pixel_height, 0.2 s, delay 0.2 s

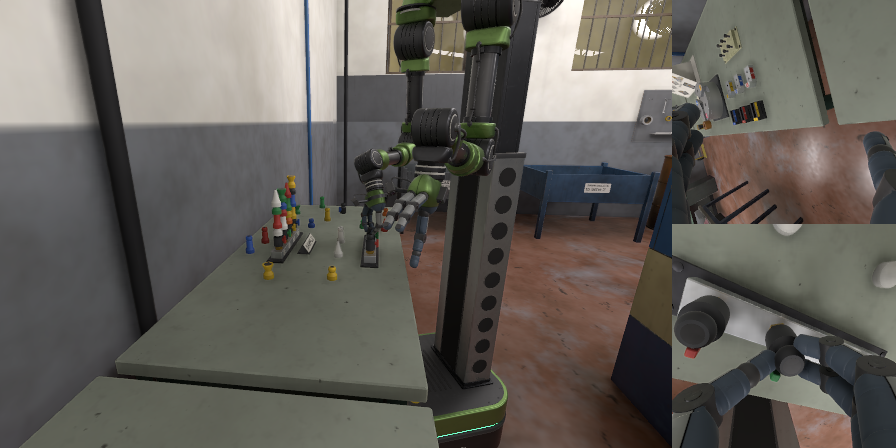R 125 368 1133, -6 98 19, -40 -19 90, 13, tips 0 -13 144, 12 16 146, -12 17 146. L 130 219 592, -41 70 -59, 40 72 57, 126, tips 0 75 145, 12 -74 147, -12 -74 147. Base. Camera 462, 0 29 96, 100 0 0

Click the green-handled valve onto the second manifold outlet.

R371234074500500500488t500522488i500482493m500481493 L405242243 B500500500
